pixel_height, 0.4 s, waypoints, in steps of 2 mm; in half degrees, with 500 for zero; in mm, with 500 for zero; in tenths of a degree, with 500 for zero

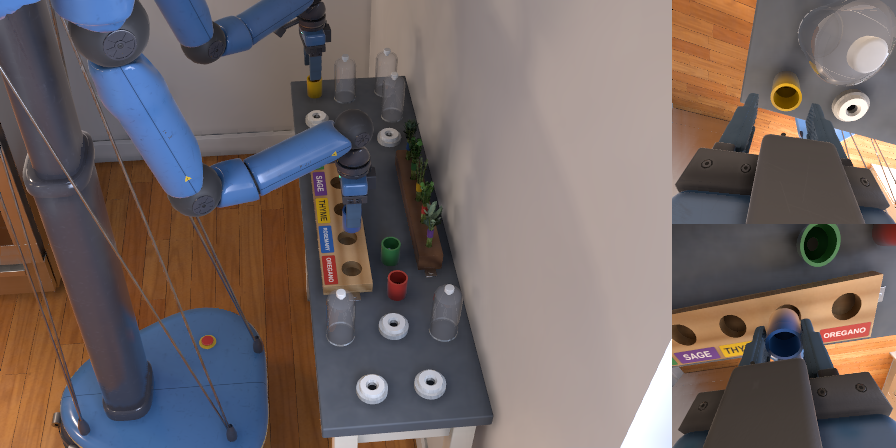R 36 1204 1238, 0 100 0, 9 0 -100, 39. L -57 1215 1783, 0 100 0, 22 0 -97, 58. Base. Camera 2147, 0 71 71, 100 0 0

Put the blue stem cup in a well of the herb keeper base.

R350213472500500500496 L312067466 B500500500
